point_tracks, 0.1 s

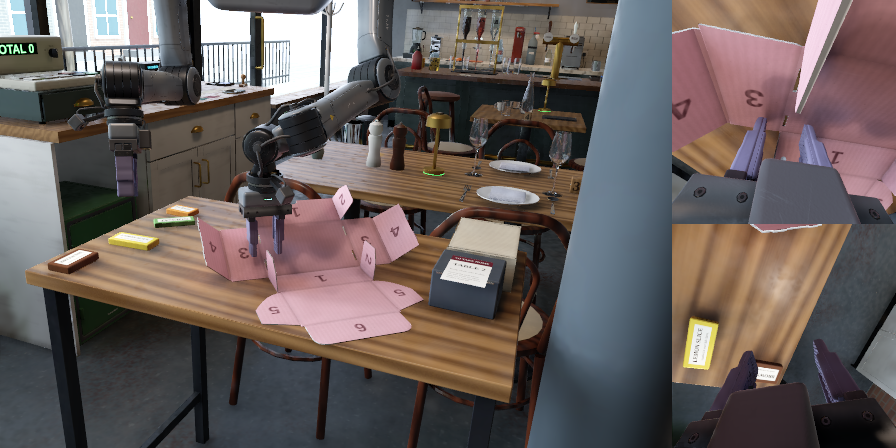R -398 -65 1073, 3 100 6, 25 5 -97, 66. L -141 48 1117, -3 95 31, 93 -8 35, 40. Camera 1305, 5 -94 -34
0: (124.0, 126.2, 1.065)
1: (129.5, 189.5, 1.114)
2: (124.7, 189.2, 1.031)
10: (264.1, 188.6, 1.079)
11: (279.0, 245.3, 1.128)
12: (249.7, 248.3, 1.107)

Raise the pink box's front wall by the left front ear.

0: (123.1, 115.7, 1.059)
1: (128.7, 179.8, 1.108)
2: (123.8, 178.7, 1.024)
10: (263.8, 178.2, 1.071)
11: (278.8, 235.8, 1.120)
12: (249.3, 238.5, 1.099)
